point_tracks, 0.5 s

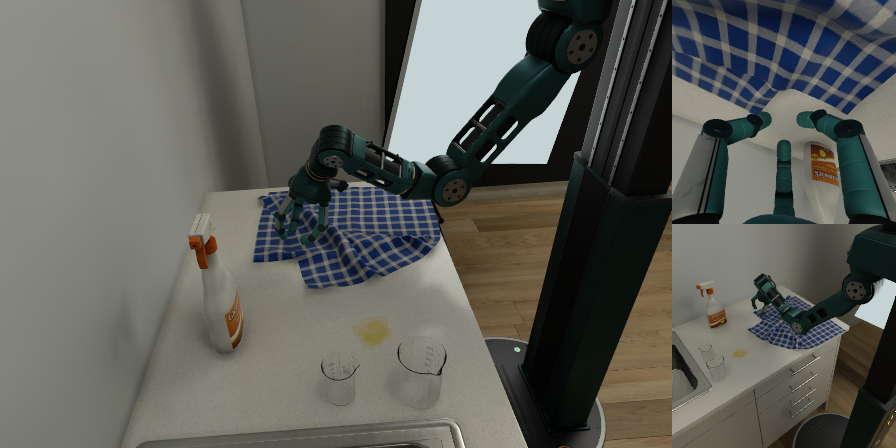R -92 19 1057, -34 86 38, 16 45 -88, 36, tips 0 -26 153, 23 13 152, -23 13 153. Camera 688, -5 -83 -56
0: (310.8, 183.4, 1.011)
1: (292.1, 225.9, 1.081)
2: (294.4, 237.9, 1.032)
3: (0.000, -0.026, 0.153)
4: (0.023, 0.013, 0.152)
5: (-0.023, 0.013, 0.153)

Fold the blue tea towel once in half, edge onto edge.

0: (311.6, 219.5, 0.955)
1: (304.7, 261.8, 1.036)
2: (300.5, 276.2, 0.986)
4: (0.022, 0.014, 0.152)
5: (-0.023, 0.013, 0.152)
